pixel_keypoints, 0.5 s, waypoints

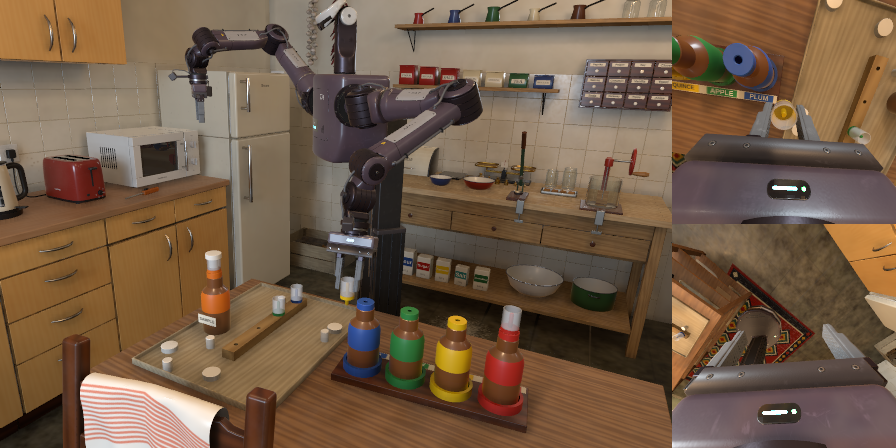R -498 -390 1739, -2 96 29, -33 -29 90, 110. L 27 144 1109, -13 99 2, -95 -13 30, 33. Base. Camera 646, 3 -96 -29

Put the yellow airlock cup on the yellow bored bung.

R363290500 L588501414578584404597583423 B500500500
